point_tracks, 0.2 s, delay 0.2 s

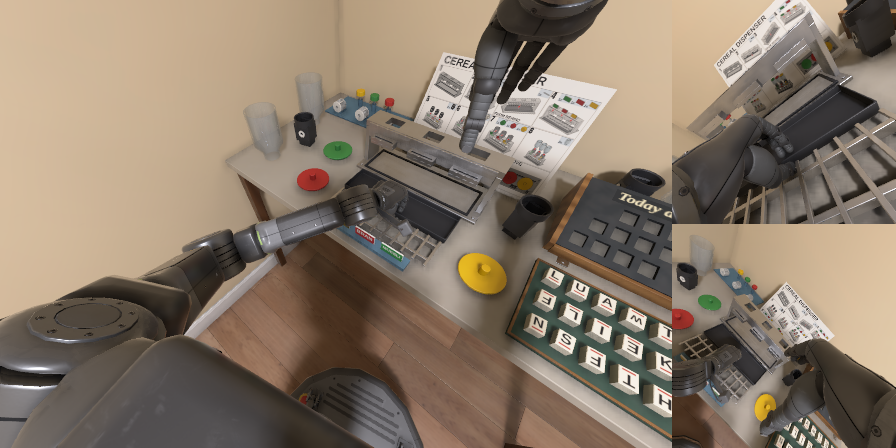R 169 -133 300, 4 61 79, 43 -72 54, 96, tips 15 -12 123, 21 106 124, 4 106 125, -13 107 122, -28 104 102. L 164 -36 687, 25 38 89, -60 78 -17, 13, tips 15 -33 124, 24 -61 126, 6 -61 126, -10 -40 66, -22 -39 60. Base. Head 26 48. Camera 545, -4 -61 -79
0: (533.2, -25.3, 0.206)
1: (467.6, 139.4, 0.269)
2: (480.0, 92.7, 0.332)
3: (0.015, -0.012, 0.123)
4: (0.021, 0.106, 0.124)
5: (0.004, 0.106, 0.125)
6: (-0.013, 0.107, 0.122)
7: (-0.028, 0.104, 0.102)
10: (392.3, 187.9, 0.580)
11: (390.8, 214.6, 0.684)
12: (397.4, 205.5, 0.689)
13: (0.015, -0.033, 0.124)
14: (0.024, -0.061, 0.126)
15: (0.006, -0.061, 0.126)
16: (-0.010, -0.040, 0.066)
17: (-0.022, -0.039, 0.060)
base: (0.000, 0.000, 0.000)
head: (0.449, 0.832)

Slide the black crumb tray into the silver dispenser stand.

0: (532.9, -24.8, 0.206)
1: (467.5, 139.4, 0.270)
2: (479.9, 92.8, 0.332)
10: (389.5, 192.3, 0.581)
11: (391.5, 214.4, 0.688)
12: (398.0, 204.8, 0.691)
17: (-0.020, -0.039, 0.060)
